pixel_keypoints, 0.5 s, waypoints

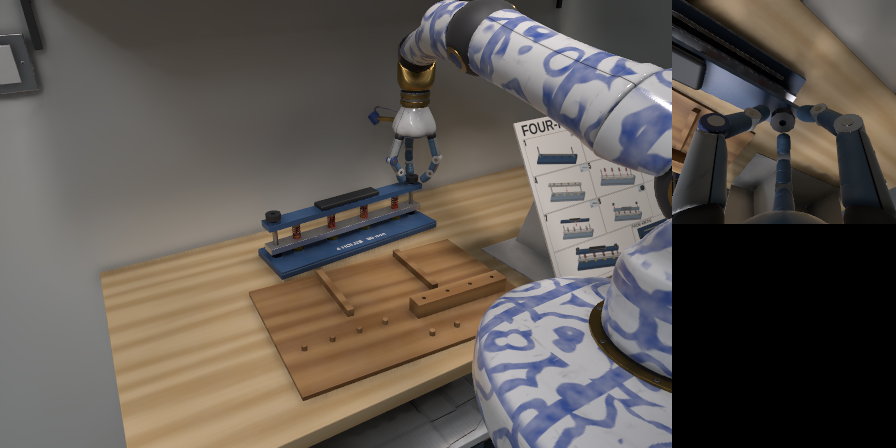R 165 -109 1053, 3 89 45, 85 -26 46, 36, tips 0 -27 146, 22 13 146, -23 13 147. Base. Camera 488, -4 -90 -44

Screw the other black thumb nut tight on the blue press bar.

R577342500568431490580417510t500499500i501501501m499501500 B500500500
